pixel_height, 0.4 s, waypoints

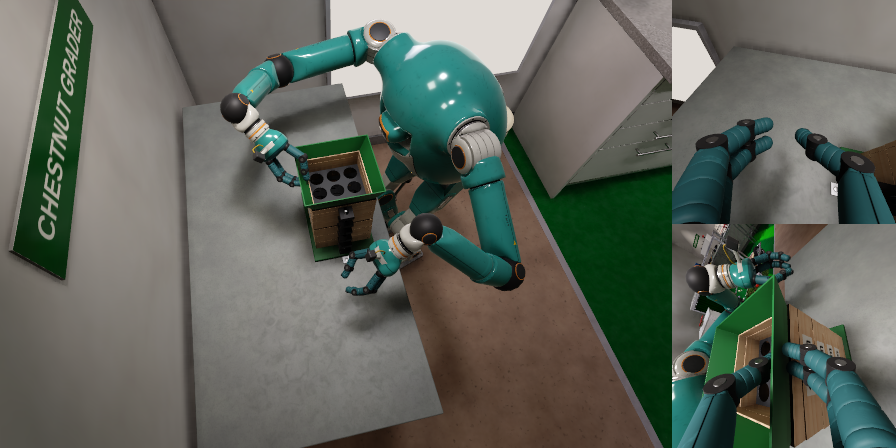R -87 850 580, 66 58 -48, -72 67 -18, 3, tips 0 -12 145, 12 6 145, -12 10 146. L 37 934 331, -71 64 -29, -39 0 92, 24, tips 0 21 145, 12 -20 146, -12 -20 147. Base. Camera 1114, 0 88 47, 100 0 0

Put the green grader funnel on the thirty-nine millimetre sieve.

R301178264500500500522t500491501i500513501m500511501 L349280180500500500501i500499500m500500500 B500500500
